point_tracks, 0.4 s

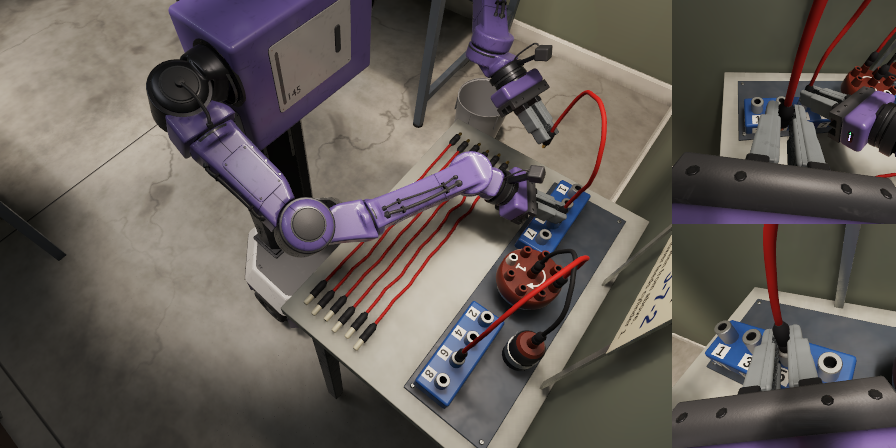R 441 -23 896, 91 34 25, -18 85 -49, 14. L 417 -179 890, 53 85 -3, -82 51 -26, 14. Base. Camera 867, -4 -51 -86
0: (506.7, 190.2, 0.866)
1: (554.7, 204.4, 0.905)
2: (555.8, 218.6, 0.888)
10: (512.0, 82.2, 0.893)
11: (538.7, 136.7, 0.885)
12: (550.6, 129.0, 0.894)
base: (0.000, 0.000, 0.000)

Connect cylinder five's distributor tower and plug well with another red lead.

0: (506.8, 190.3, 0.866)
1: (554.5, 201.3, 0.908)
2: (556.1, 221.9, 0.884)
10: (512.1, 82.3, 0.893)
11: (541.2, 135.2, 0.887)
12: (548.2, 130.6, 0.893)
